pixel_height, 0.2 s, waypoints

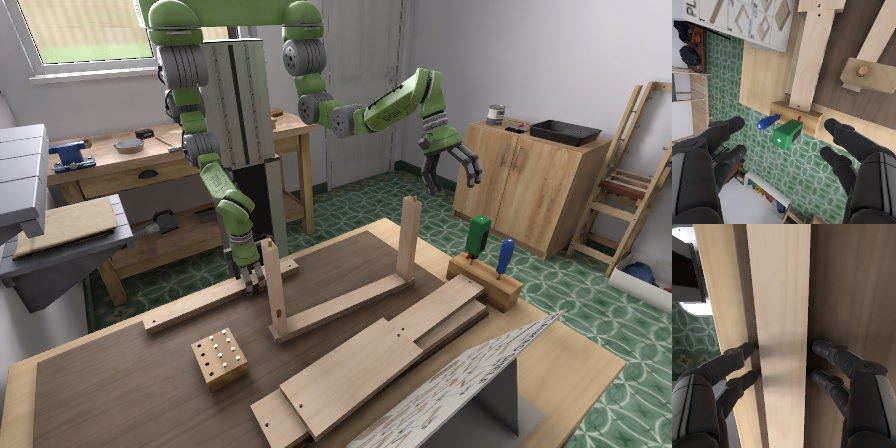R -264 671 785, 0 100 0, 57 0 -82, 64, tips 18 -40 146, 18 40 147, -18 40 146, -18 -40 146. L 296 371 806, 32 88 -36, -65 48 59, 89, tips 18 52 147, 18 -52 147, -18 -52 147, -18 52 147. Base. Camera 700, -1 52 86, 100 1 0

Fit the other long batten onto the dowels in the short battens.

R248281029500499500490t500505500i500495500m500495500r500505500 L453184329500500500501t500500500i500500500m500500500r500500500 B500500500
